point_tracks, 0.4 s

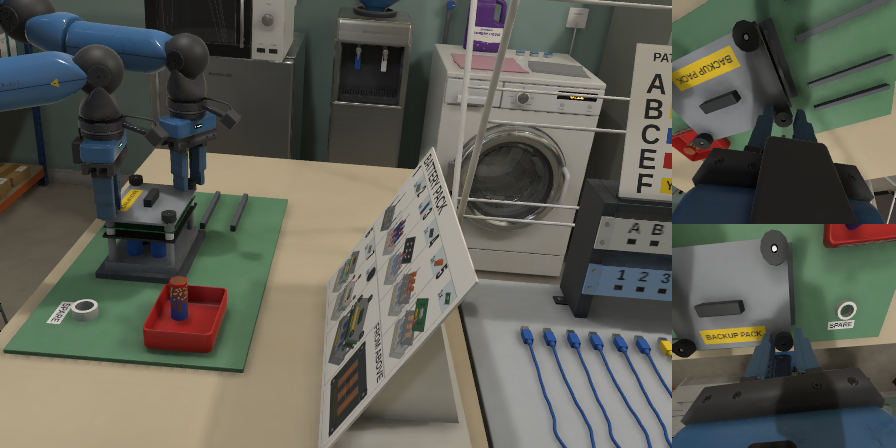R -370 -28 1114, -7 90 43, 5 43 -90, 29. L -266 -80 1237, -7 90 43, 56 -32 77, 31. Base. Camera 1414, 7 -90 -43
0: (102.5, 135.7, 1.062)
1: (111.8, 199.9, 1.136)
2: (104.4, 212.1, 1.092)
10: (186.7, 115.0, 1.186)
11: (198.1, 175.3, 1.257)
12: (177.7, 183.0, 1.217)
base: (0.000, 0.000, 0.000)

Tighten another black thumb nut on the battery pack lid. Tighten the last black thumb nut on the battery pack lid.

0: (102.4, 135.6, 1.062)
1: (109.6, 203.4, 1.123)
2: (106.5, 208.4, 1.105)
10: (186.8, 115.2, 1.186)
11: (192.2, 177.8, 1.245)
12: (184.2, 180.8, 1.229)
